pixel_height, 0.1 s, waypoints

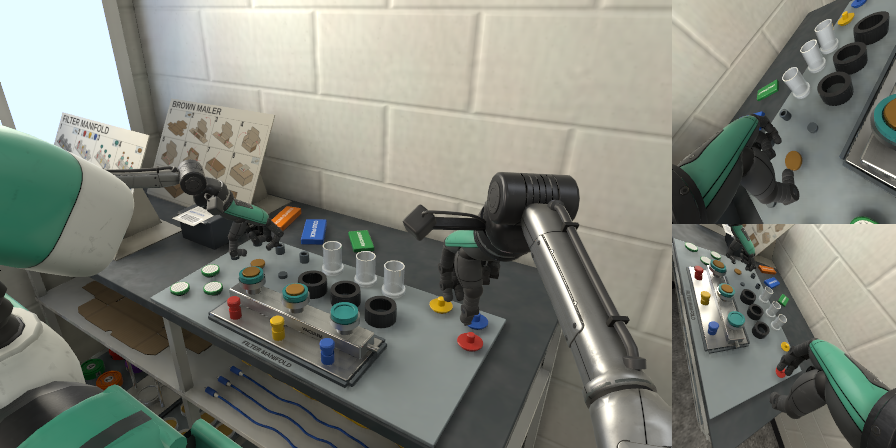R 155 378 507, 1 100 0, -9 0 100, 34, tips 15 22 124, 24 71 126, 6 72 125, -10 40 66, -22 39 60. L -185 520 887, 1 100 0, -90 1 -43, 26, tips 16 -18 106, 16 -75 108, 6 -43 74, -10 -40 66, -21 -39 60. Base. Camera 564, -1 45 89, 100 2 0

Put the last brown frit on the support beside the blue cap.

R459302186500500500499t500500500i500500500m500500500r500500500l501501499 L256258032500500500501i500500500m500500500r499500500l500500500 B500500500
